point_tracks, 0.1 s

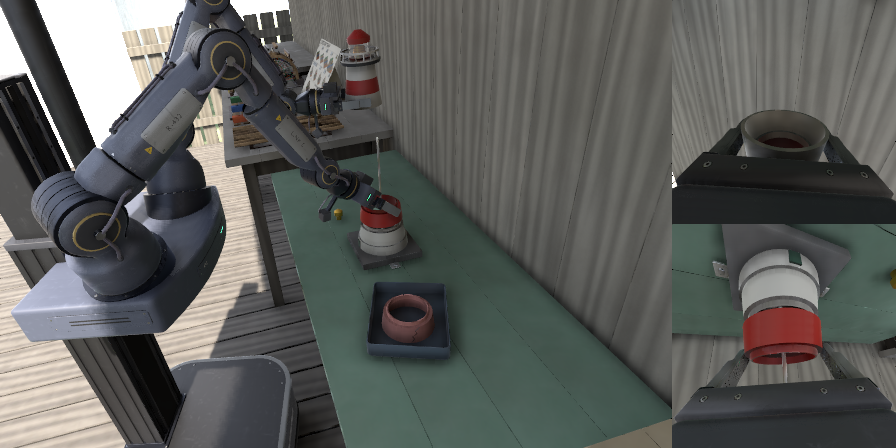R 114 -52 1073, 67 29 69, -58 -37 72, 103. L 83 -341 1128, 99 -5 -13, 9 -53 85, 96. Base. Camera 661, -10 -85 -52
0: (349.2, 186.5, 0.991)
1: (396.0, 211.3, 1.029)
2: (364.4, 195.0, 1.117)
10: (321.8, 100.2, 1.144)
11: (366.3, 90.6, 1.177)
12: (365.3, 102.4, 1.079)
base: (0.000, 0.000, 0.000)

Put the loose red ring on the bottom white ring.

0: (350.1, 189.9, 0.995)
1: (396.0, 214.2, 1.035)
2: (365.6, 198.2, 1.120)
10: (321.8, 100.1, 1.144)
11: (366.3, 90.8, 1.173)
12: (365.4, 101.6, 1.083)
